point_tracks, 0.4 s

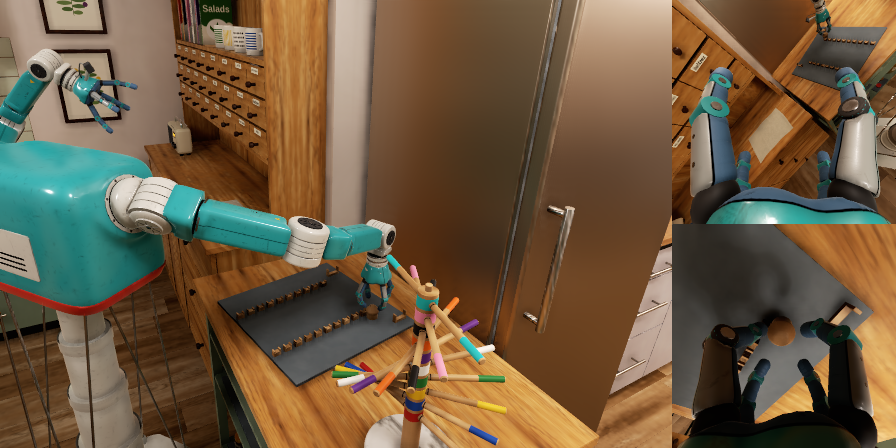R 110 221 1324, -3 91 42, 44 39 -81, 52, tips 0 -33 123, 32 0 123, 0 33 123, -33 0 123. L -623 -336 1333, 82 47 33, 22 27 -94, 126, tips 0 73 123, 73 0 123, 0 -73 123, -73 0 123. Base. Camera 1628, 2 -91 -41
0: (376.0, 263.5, 1.274)
1: (367.0, 293.3, 1.353)
2: (379.7, 306.4, 1.295)
3: (0.000, -0.033, 0.123)
4: (0.032, 0.000, 0.123)
5: (0.000, 0.033, 0.123)
6: (-0.033, 0.000, 0.123)
10: (78.9, 83.7, 1.294)
11: (114.5, 108.2, 1.264)
12: (125.5, 106.5, 1.401)
13: (0.000, 0.073, 0.123)
14: (0.073, 0.000, 0.123)
15: (0.000, -0.073, 0.123)
16: (-0.073, 0.000, 0.123)
base: (0.000, 0.000, 0.000)

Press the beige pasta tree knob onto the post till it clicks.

0: (375.9, 265.7, 1.278)
1: (366.9, 295.2, 1.357)
2: (379.7, 308.5, 1.299)
4: (0.033, 0.000, 0.124)
6: (-0.033, 0.000, 0.124)
10: (78.9, 83.7, 1.293)
11: (114.5, 108.2, 1.264)
12: (125.5, 106.6, 1.401)
